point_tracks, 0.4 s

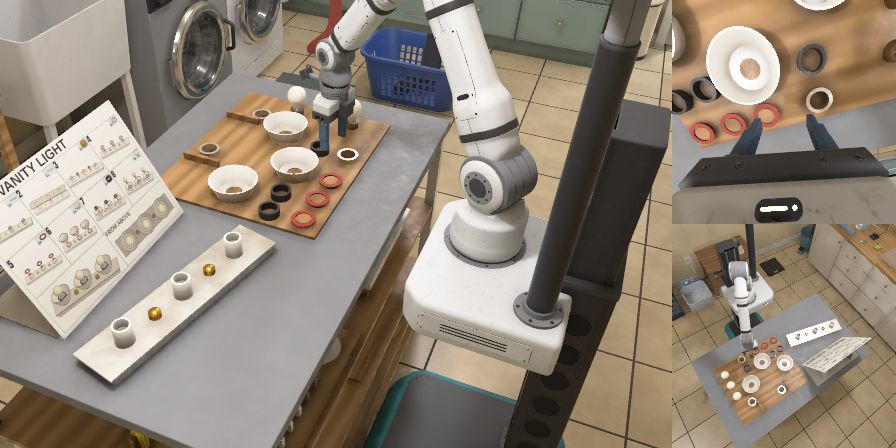R -6 -207 1651, -2 77 64, 57 -52 64, 63. Base. Camera 1015, 2 -77 -64
0: (333.5, 93.1, 1.575)
1: (322.4, 145.0, 1.625)
2: (342.1, 130.0, 1.678)
base: (0.000, 0.000, 0.000)

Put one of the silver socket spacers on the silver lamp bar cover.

0: (348.5, 96.3, 1.644)
1: (340.3, 146.8, 1.692)
2: (353.6, 130.5, 1.750)
